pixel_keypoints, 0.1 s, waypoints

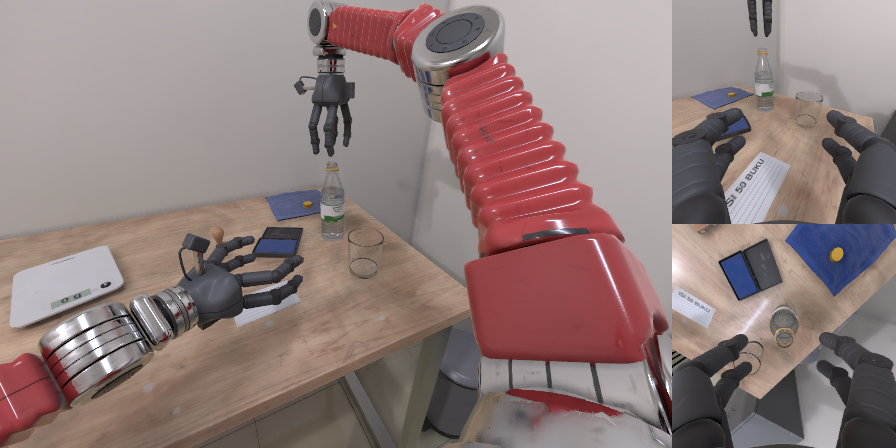R -10 -191 653, 0 87 48, 38 -45 81, 79, tips 19 -47 146, 18 47 146, -18 48 146, -18 -48 146. L -112 62 462, 54 -28 79, 84 26 -48, 94, tips 18 55 146, 18 -55 147, -18 -55 147, -18 56 147. Camera 405, 0 -88 -48

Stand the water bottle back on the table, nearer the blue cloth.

done
